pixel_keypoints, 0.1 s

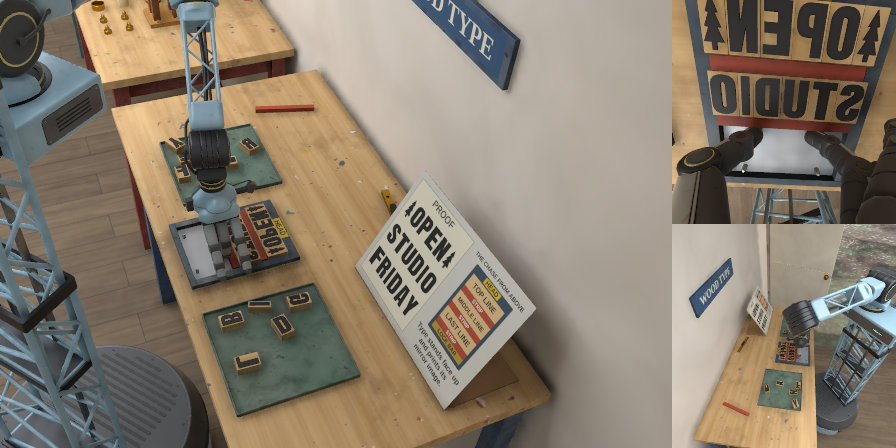R -283 38 1705, -5 71 70, 42 65 -64, 56, tips 0 -41 176, 30 125 157, 0 38 178, -30 125 157. Base. Camera 2139, 5 -71 -71

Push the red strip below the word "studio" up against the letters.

R379468499377508498386536501t500503500i500500501m500497500r500500500
